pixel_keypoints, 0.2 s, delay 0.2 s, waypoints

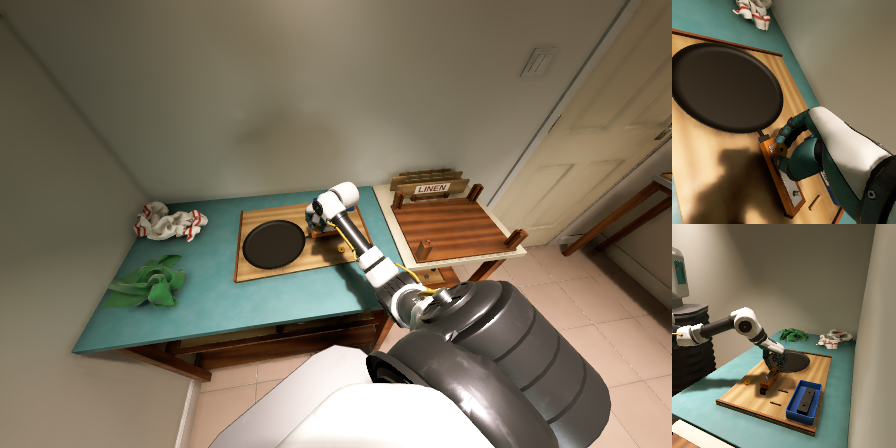R -69 12 828, 0 68 74, -78 -46 42, 15, tips 12 30 124, 24 60 124, 7 61 124, -10 43 56, -22 42 51. Base. Head -38 47. Camera 1493, 1 -67 -74

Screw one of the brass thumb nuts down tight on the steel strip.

R478467500482506502479501498t510535484i497485494m499487494r500500500l500500500 B500500500 E501500
